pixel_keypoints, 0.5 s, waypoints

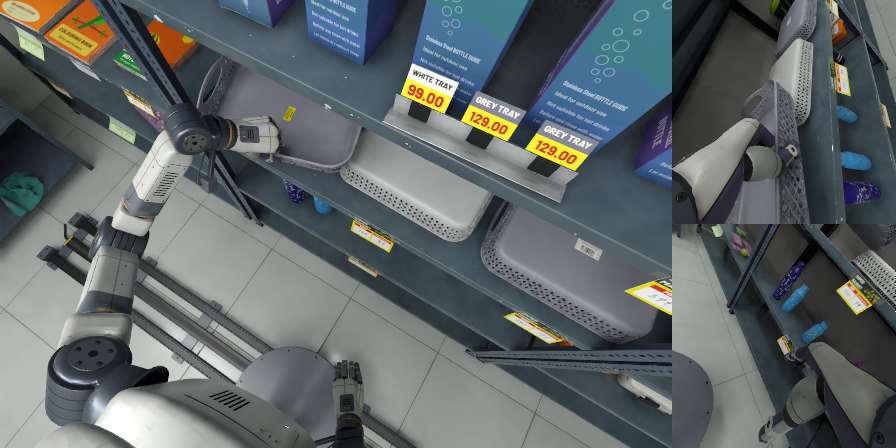R 19 450 992, 6 24 97, -8 -97 25, 96, tips 15 -12 123, 21 106 124, 4 106 125, -13 107 122, -28 104 102. L -151 -173 847, 8 -3 100, -99 8 8, 0, tips 41 -60 114, 20 -38 119, 5 -42 121, -12 -47 119, -27 -52 109. Base. Camera 1767, -2 -34 -94

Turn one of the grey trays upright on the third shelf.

R504757500 L424335541435355536445355534t480492497i500500500
